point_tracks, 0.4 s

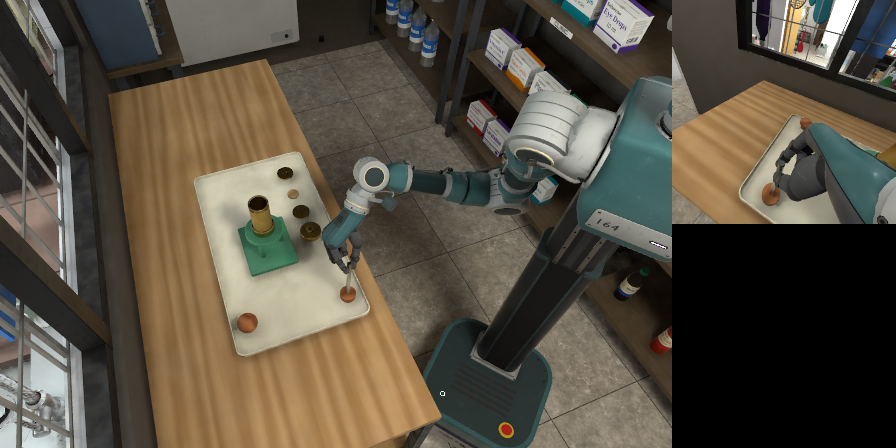R 27 99 1087, 18 85 50, -88 37 -31, 0, tips 14 35 124, 18 54 126, 6 44 66, -10 40 58, -21 40 53. Base. Camera 1861, -1 -59 -81
0: (337.6, 221.8, 1.026)
1: (350.5, 263.9, 1.090)
2: (343.0, 267.4, 1.084)
3: (0.014, 0.035, 0.124)
4: (0.018, 0.054, 0.126)
5: (0.006, 0.044, 0.066)
6: (-0.010, 0.040, 0.058)
7: (-0.021, 0.040, 0.053)
base: (0.000, 0.000, 0.000)

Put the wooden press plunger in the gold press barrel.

0: (337.4, 218.5, 1.018)
1: (350.6, 261.2, 1.081)
2: (342.8, 264.7, 1.075)
3: (0.018, 0.048, 0.120)
4: (0.019, 0.040, 0.120)
5: (0.006, 0.045, 0.063)
6: (-0.010, 0.041, 0.057)
7: (-0.021, 0.041, 0.052)
